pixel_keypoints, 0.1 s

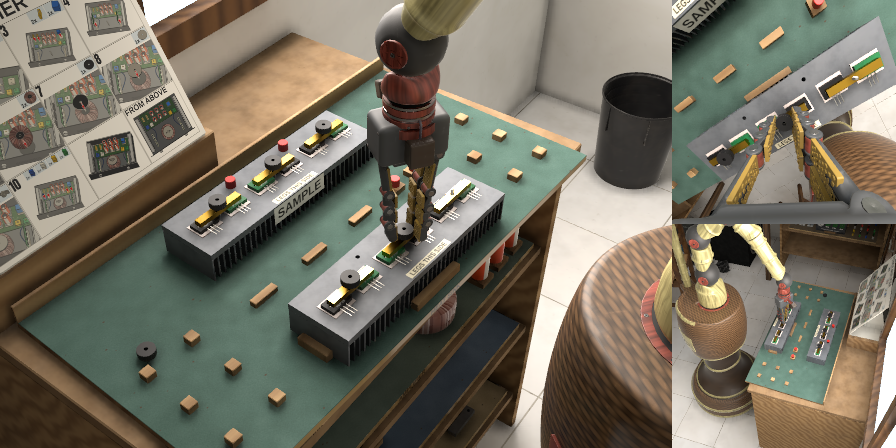R 91 -1 1179, 2 75 67, 94 -24 24, 24. Base. Camera 890, -2 -74 -67

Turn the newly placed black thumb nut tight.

R569390500559496505573498494 B500500500
